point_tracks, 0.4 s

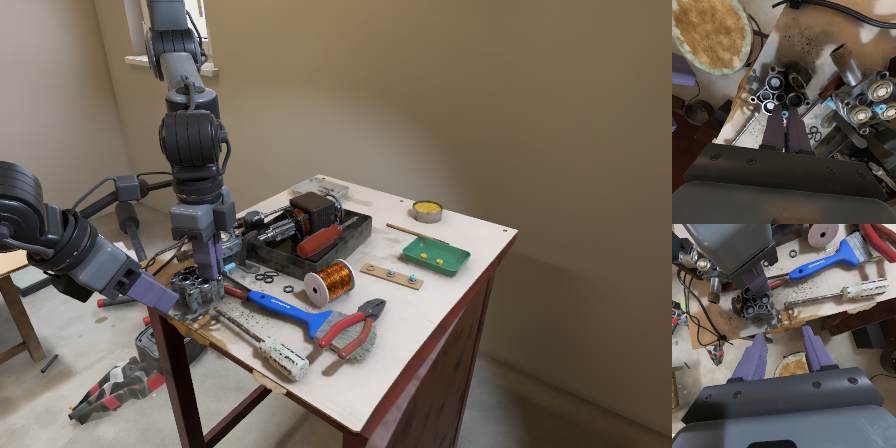R -243 90 570, 38 51 77, 76 31 -57, 50. L -197 69 676, -1 88 47, 22 -46 86, 9. Base. Camera 440, 1 -88 -47
0: (76.0, 248.7, 0.477)
1: (139.1, 280.1, 0.590)
2: (166.2, 301.4, 0.550)
10: (199.5, 197.3, 0.619)
11: (214.1, 261.6, 0.688)
12: (205.4, 271.8, 0.663)
base: (0.000, 0.000, 0.000)

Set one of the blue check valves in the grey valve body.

0: (76.1, 248.7, 0.477)
1: (139.2, 280.1, 0.590)
2: (166.3, 301.3, 0.550)
10: (200.2, 198.0, 0.620)
11: (216.9, 259.7, 0.695)
12: (203.8, 275.1, 0.657)
